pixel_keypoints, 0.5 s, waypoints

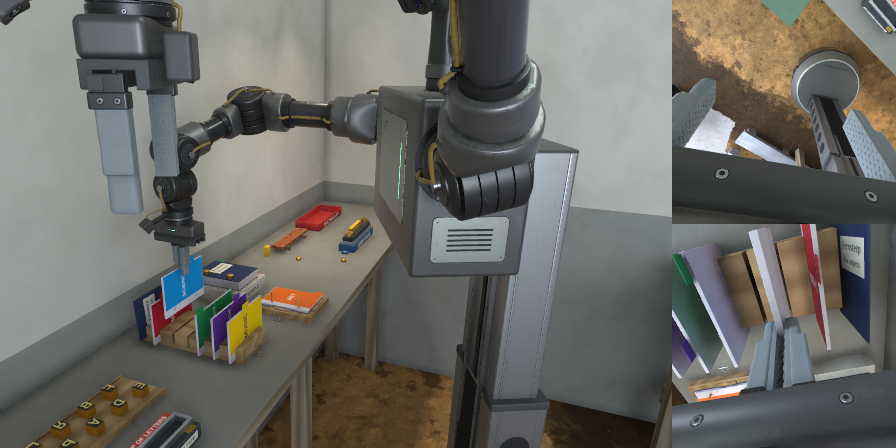R -368 108 1189, -2 95 31, -93 -13 33, 4. L -155 -39 410, -1 95 31, -8 -31 95, 110. Base. Camera 668, 2 -95 -31

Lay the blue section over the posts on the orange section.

R359449521366524504361522504 L297197499332406499289460499 B500500500
